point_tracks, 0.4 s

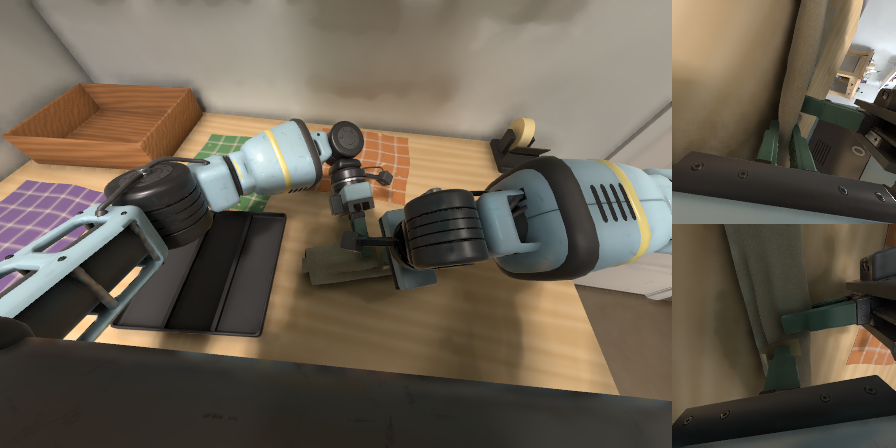R 97 61 445, -6 25 97, -19 -95 24, 0. L 53 50 463, 21 98 -1, 14 -4 -99, 15. Base. Head 5 55. Camera 431, 0 -57 -82
0: (410.3, 244.9, 0.329)
1: (388.1, 260.7, 0.443)
2: (385.5, 250.2, 0.447)
10: (349.4, 188.5, 0.465)
11: (364.7, 249.4, 0.446)
12: (360.2, 248.2, 0.481)
base: (0.000, 0.000, 0.000)
head: (0.087, 0.961)

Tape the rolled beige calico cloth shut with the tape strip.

0: (410.9, 248.0, 0.330)
1: (386.7, 257.7, 0.446)
2: (384.4, 247.0, 0.449)
10: (349.5, 188.6, 0.465)
11: (364.5, 249.4, 0.448)
12: (360.5, 248.3, 0.479)
